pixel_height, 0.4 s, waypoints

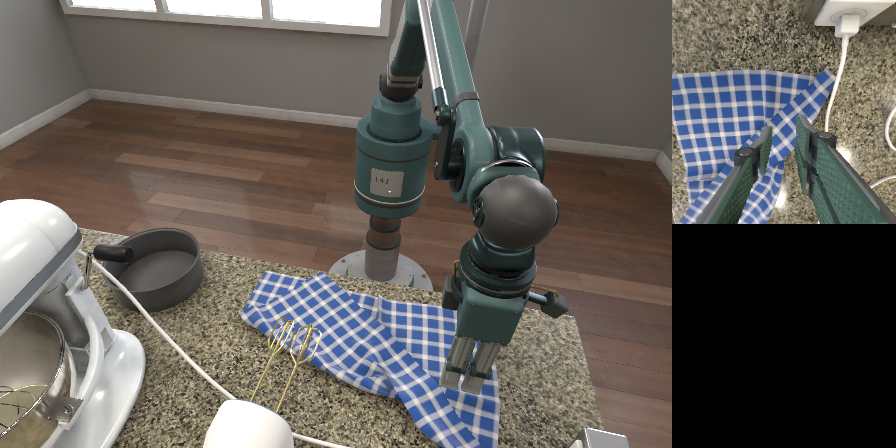R 201 583 358, 0 100 -2, -24 -2 -97, 32. Camera 723, 0 63 77, 100 0 0

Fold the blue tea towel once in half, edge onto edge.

R403308130502535500500
